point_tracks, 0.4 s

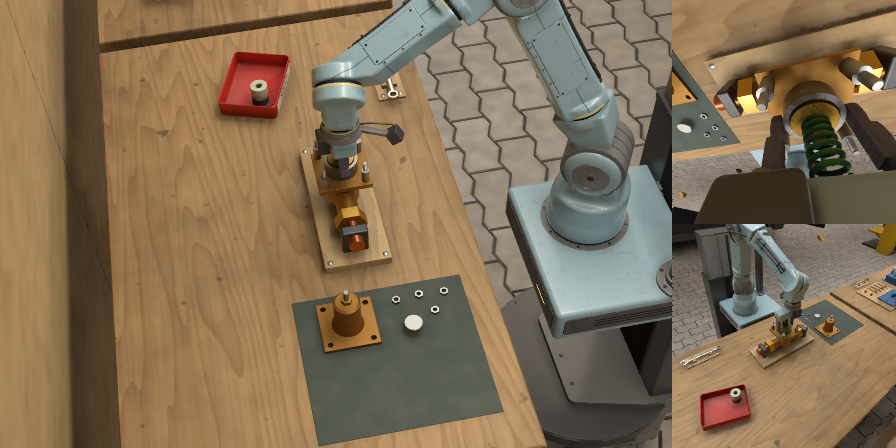R 14 -97 1832, 5 64 77, -18 -75 63, 59. Base. Camera 1480, -5 -64 -77
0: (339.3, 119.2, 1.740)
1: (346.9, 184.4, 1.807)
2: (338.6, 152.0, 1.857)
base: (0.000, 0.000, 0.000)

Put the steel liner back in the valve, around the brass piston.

0: (339.3, 119.1, 1.740)
1: (347.5, 186.7, 1.803)
2: (338.0, 149.7, 1.861)
